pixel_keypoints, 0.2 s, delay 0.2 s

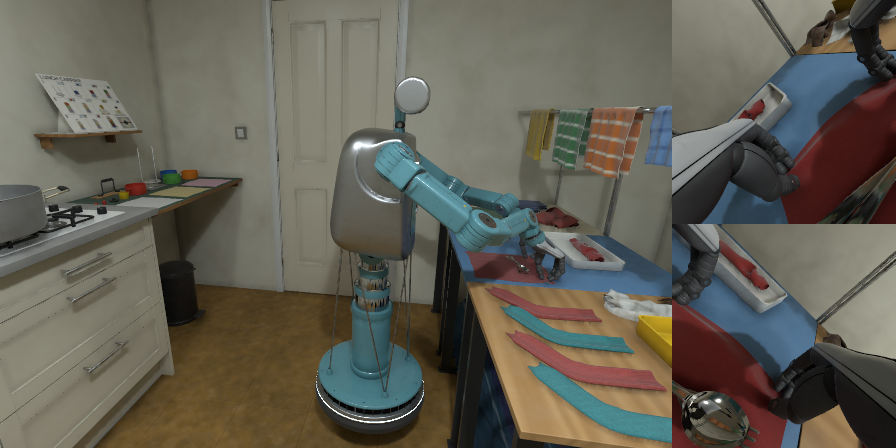R 712 177 1238, 0 96 29, 98 5 -19, 10, tips 14 34 125, 21 59 125, 4 58 125. L 752 122 1420, 1 96 28, -98 -5 19, 10, tips 15 -34 124, 21 -59 125, 4 -58 125. Base. Camera 1322, 0 -96 -29

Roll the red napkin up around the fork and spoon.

R713527500703577499709578501t500507500i500492500m500492500 L694502501687546501692547502t500495500i500507500m500507500 B500500500
